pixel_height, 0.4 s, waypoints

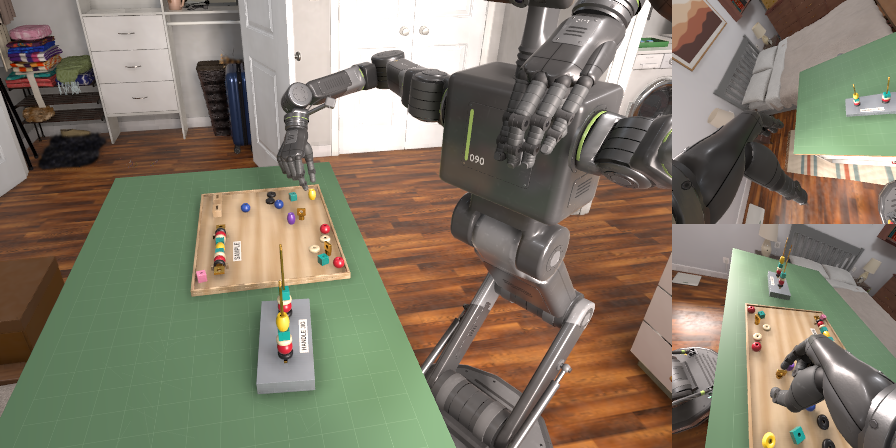R -73 543 1143, 29 95 -11, -35 -1 -94, 19, tips 15 23 124, 15 71 126, 6 43 74, -10 40 66, -21 39 59. L 234 204 541, 0 100 0, 77 0 64, 96, tips 15 12 123, 21 -106 124, 4 -106 125, -13 -107 122, -28 -104 102. Base. Camera 643, 0 51 86, 100 0 0

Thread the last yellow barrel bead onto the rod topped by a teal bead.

R310181061501483500499t500500500i501500499m500500500r500500500l500500500 L534139439500500500500 B500500500
